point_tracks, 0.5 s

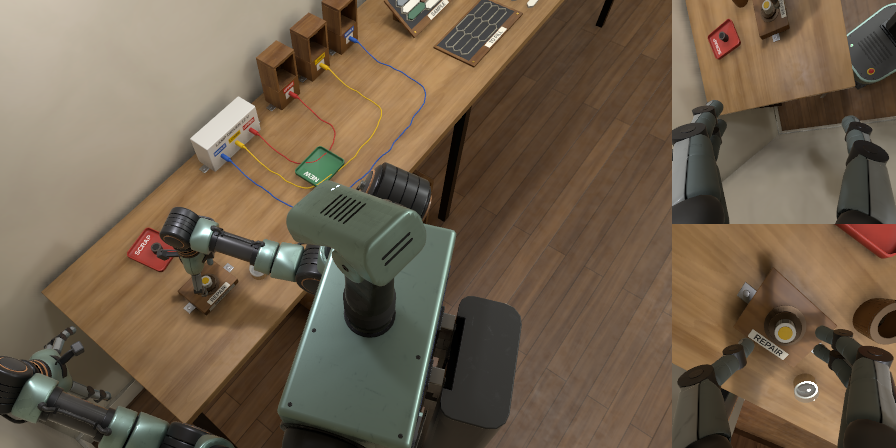R -327 130 1459, 3 52 86, -6 -85 52, 67, tips 0 -43 146, 12 42 147, -12 41 147. L -500 280 1168, 14 10 98, 59 79 -17, 126, tips 0 75 145, 12 -74 147, -12 -74 147. Base. Camera 1368, -5 -52 -85
0: (192.0, 252.3, 1.356)
1: (202.4, 291.2, 1.437)
2: (204.2, 259.6, 1.482)
3: (0.000, -0.043, 0.146)
4: (0.012, 0.042, 0.147)
5: (-0.012, 0.041, 0.147)
10: (46.0, 372.9, 1.050)
11: (103.0, 394.8, 1.156)
12: (64.9, 333.8, 1.180)
13: (0.000, 0.075, 0.145)
14: (0.012, -0.074, 0.147)
15: (-0.012, -0.074, 0.147)
base: (0.000, 0.000, 0.000)

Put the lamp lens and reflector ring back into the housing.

0: (226.6, 245.6, 1.355)
1: (221.1, 284.1, 1.435)
2: (225.5, 250.1, 1.480)
3: (0.000, -0.046, 0.146)
4: (0.012, 0.044, 0.147)
5: (-0.012, 0.045, 0.147)
10: (46.1, 373.0, 1.050)
11: (103.0, 394.8, 1.156)
12: (64.9, 333.8, 1.180)
